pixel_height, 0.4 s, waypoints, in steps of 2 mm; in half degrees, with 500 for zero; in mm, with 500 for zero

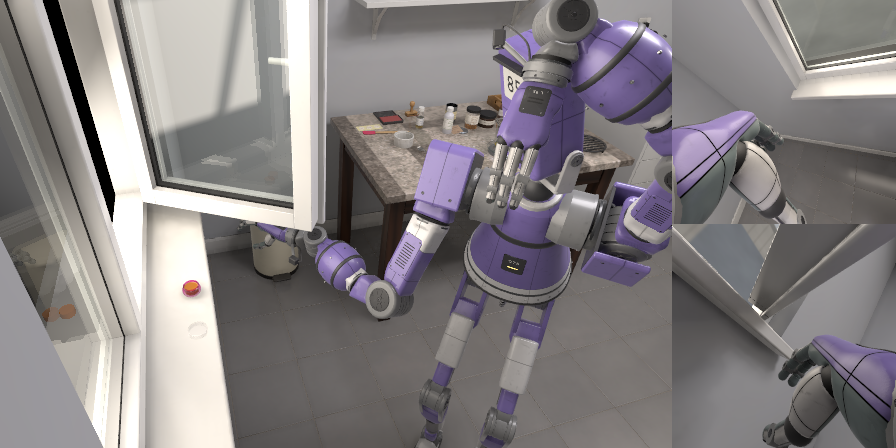R -240 902 1156, -71 63 30, -56 -77 29, 57, tips 15 11 124, 23 83 126, 6 83 125, -10 40 66. L 267 372 641, 6 99 13, 46 -15 88, 96, tips 15 12 123, 21 -106 124, 4 -106 125, -13 -107 122. Camera 1783, 1 59 81, 100 -2 0

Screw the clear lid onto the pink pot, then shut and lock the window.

R248262417511519452500t500500500i500500500m500500500r500500501 L504173705
